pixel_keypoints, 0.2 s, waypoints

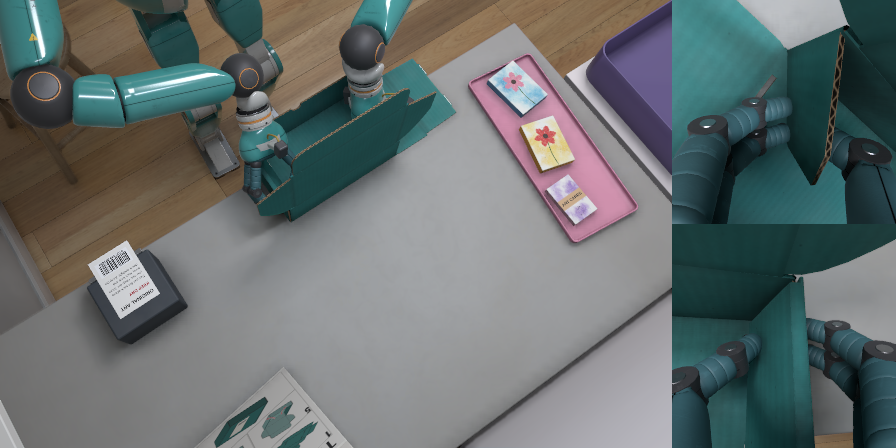R -102 -47 1148, 23 85 48, -79 45 -42, 27, tips 0 -25 145, 12 18 145, -12 20 145. L 68 -159 1212, 11 54 83, -32 81 -49, 0, tips 0 12 146, 12 -1 142, -12 -1 142. Base. Camera 1948, 1 -29 -96

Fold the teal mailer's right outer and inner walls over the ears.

R425381512449464508434475512t500504499i500500500m500500500 L528317518531384519534373518t500473486i500512494m500513495 B500500500
